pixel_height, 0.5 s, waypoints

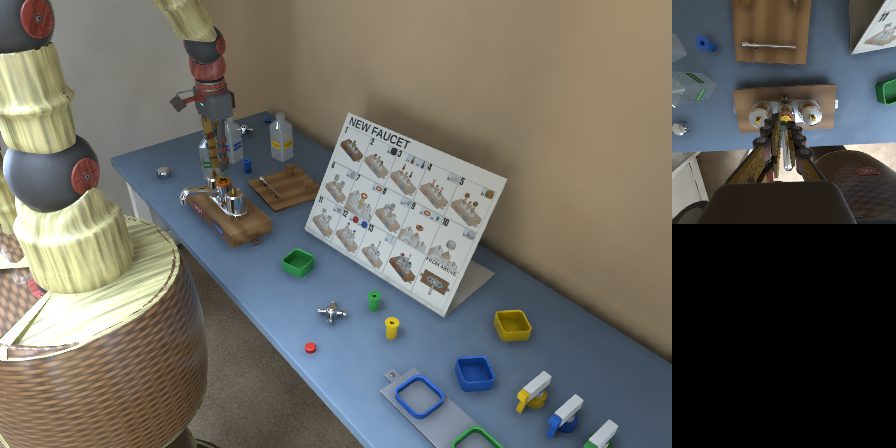R -273 646 1146, 0 100 0, 60 0 -80, 8. Base. Camera 809, 0 59 81, 100 0 0

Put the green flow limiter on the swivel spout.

R221165151499498499492 B500500500
